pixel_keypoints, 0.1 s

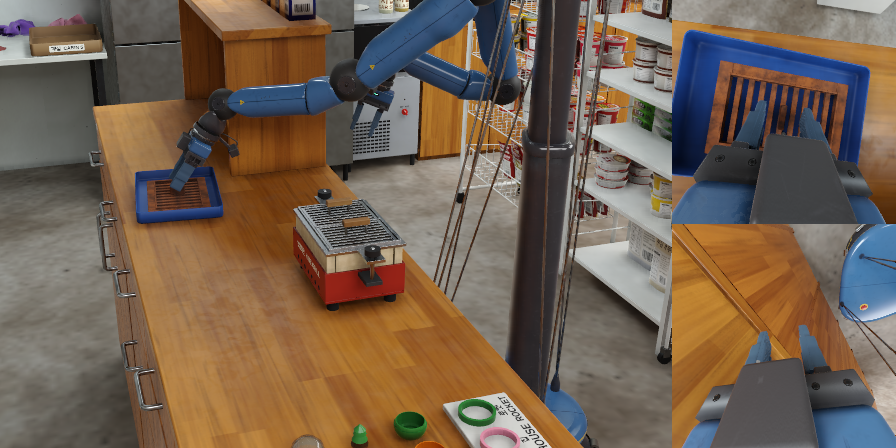R 73 -263 2483, -34 87 36, 93 36 2, 42. L -390 -107 2217, -55 80 23, -20 -39 90, 50. Base. Camera 839, 0 -92 -40

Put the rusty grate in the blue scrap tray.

R541296500 L366362496340416497341430496 B500500500
